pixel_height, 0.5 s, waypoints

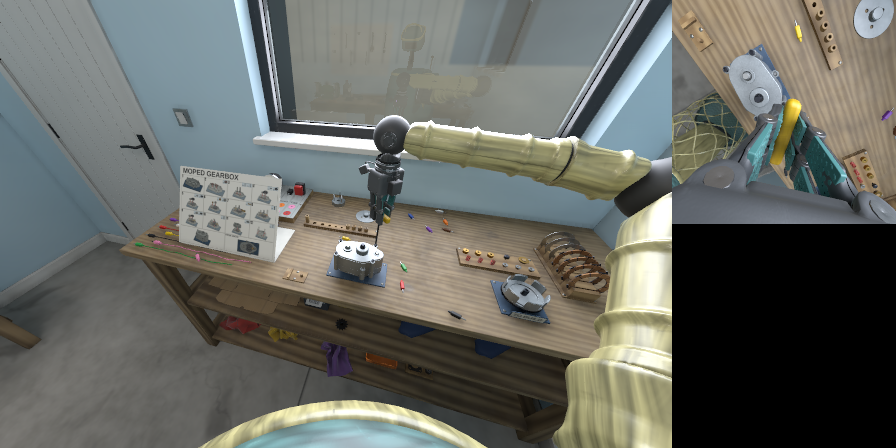R 132 394 543, 0 100 0, 87 0 50, 14. Base. Camera 618, 0 62 78, 100 0 0

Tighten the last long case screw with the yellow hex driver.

R379216219500496500486 B501500500
